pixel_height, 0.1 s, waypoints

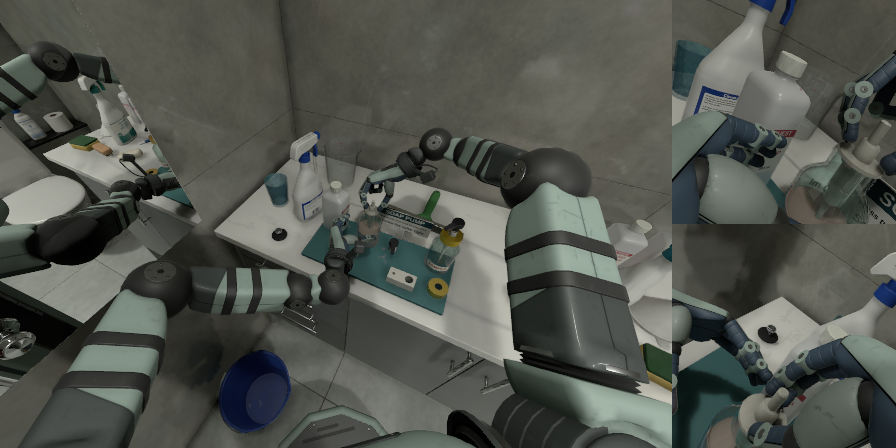R 95 453 466, -18 93 -32, -95 -7 31, 22, tips 12 22 104, 19 56 105, 6 56 105, -8 35 48. L 58 497 431, 72 26 64, 66 0 -75, 81, tips 13 9 104, 17 -86 105, 3 -88 105, -11 -88 102. Base. Head -12 48. Camera 607, 0 75 67, 100 0 0

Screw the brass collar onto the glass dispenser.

R372205155500500500522t501489500i501511500m500511500r500499506 L357227110500499500500t500501500i501498499m500499500r500499500 B500500500 E504498
